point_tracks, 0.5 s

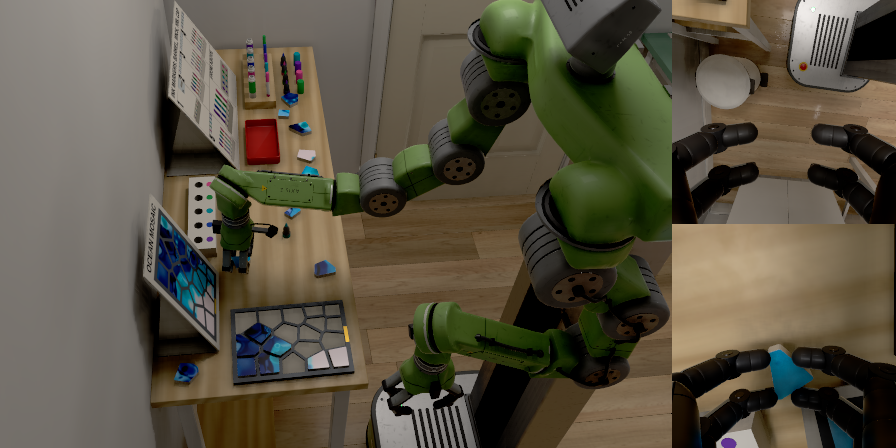R -224 89 1601, -5 66 75, -7 75 -66, 15, tips 18 -17 130, 18 14 131, -18 13 131, -18 -13 130. L 155 331 1285, -4 66 75, 98 -13 17, 40, tips 19 28 131, 18 -28 130, -18 -28 131, -18 28 130. Base. Camera 1302, 4 -66 -75
0: (235.8, 227.3, 1.511)
1: (240.2, 255.2, 1.612)
2: (237.7, 267.1, 1.589)
3: (0.018, -0.017, 0.130)
4: (0.018, 0.014, 0.131)
5: (-0.018, 0.013, 0.131)
6: (-0.018, -0.013, 0.130)
10: (427.1, 368.1, 1.195)
11: (433.3, 397.6, 1.290)
12: (402.6, 403.3, 1.279)
13: (0.019, 0.028, 0.131)
14: (0.018, -0.028, 0.130)
15: (-0.018, -0.028, 0.131)
16: (-0.018, 0.028, 0.130)
base: (0.000, 0.000, 0.000)

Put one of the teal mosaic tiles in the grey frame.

0: (252.1, 233.8, 1.479)
1: (252.2, 265.2, 1.574)
2: (257.0, 270.9, 1.564)
3: (0.018, -0.012, 0.128)
4: (0.018, 0.004, 0.125)
5: (-0.018, 0.004, 0.126)
6: (-0.018, -0.004, 0.126)
10: (427.2, 368.2, 1.195)
11: (433.4, 397.6, 1.290)
12: (402.7, 403.4, 1.279)
15: (-0.018, -0.028, 0.130)
